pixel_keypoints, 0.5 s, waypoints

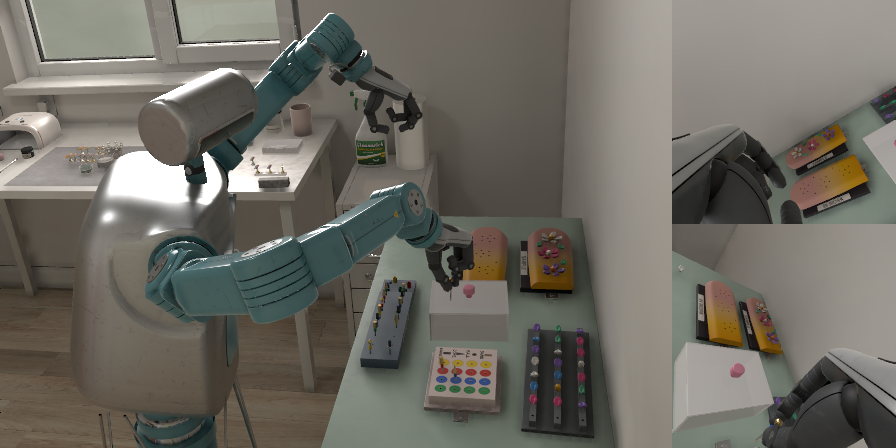R 200 99 1354, 14 87 48, 83 -37 42, 0, tips 15 36 124, 16 53 125, 7 44 68. L 112 -175 1523, 9 89 45, -99 12 -5, 8, tips 18 -31 106, 18 -63 108, 6 -43 74. Base. Camera 879, -9 -89 -45

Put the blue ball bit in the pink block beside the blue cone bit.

R625575452625670453635663454t501503499i500497499m500500501 L553274500549366500565363500i501500500m500500500 B500500500
